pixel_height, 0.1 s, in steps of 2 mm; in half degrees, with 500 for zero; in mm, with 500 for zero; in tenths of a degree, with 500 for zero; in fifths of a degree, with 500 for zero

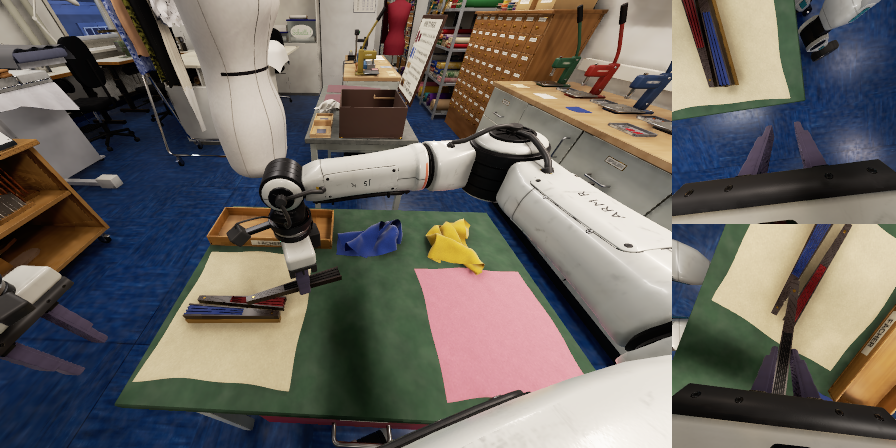R -74 440 278, 1 100 0, -34 0 94, 23. L -437 428 132, 0 100 0, -4 0 -100, 39. Base. Head -17 43. Camera 1296, 0 68 73, 100 0 0

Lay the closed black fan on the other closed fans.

R287282428500514501487 L083352434500500500500 B500500500
